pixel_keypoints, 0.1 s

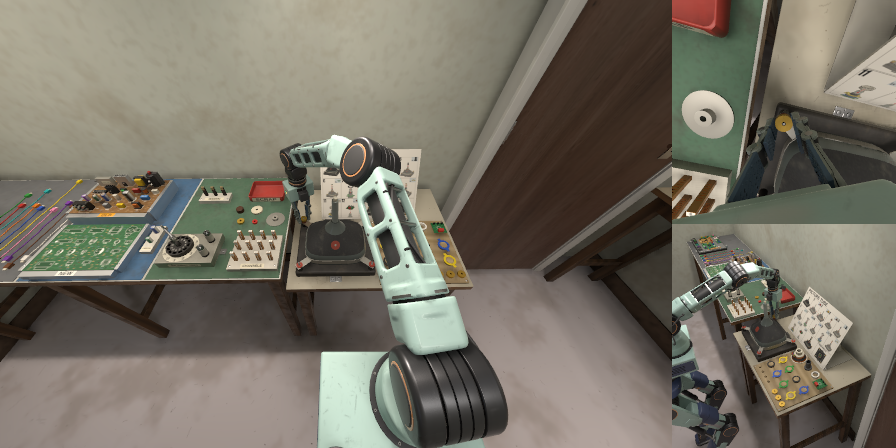R -134 -30 920, 0 66 75, 87 -38 33, 27. Base. Camera 752, 0 -66 -75

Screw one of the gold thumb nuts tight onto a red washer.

R463455500462489506471487495 B500500500
